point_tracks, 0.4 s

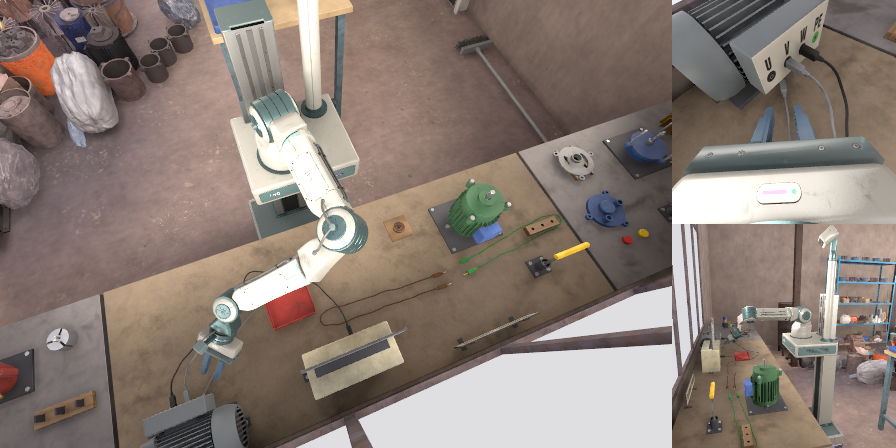R -342 406 894, -33 90 28, -91 -38 14, 28. Base. Camera 1044, 2 -40 -92
0: (220.5, 336.1, 0.860)
1: (217.7, 375.1, 0.890)
2: (202.7, 367.3, 0.897)
base: (0.000, 0.000, 0.000)

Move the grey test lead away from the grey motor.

0: (219.7, 339.9, 0.881)
1: (217.0, 377.9, 0.911)
2: (202.4, 370.2, 0.918)
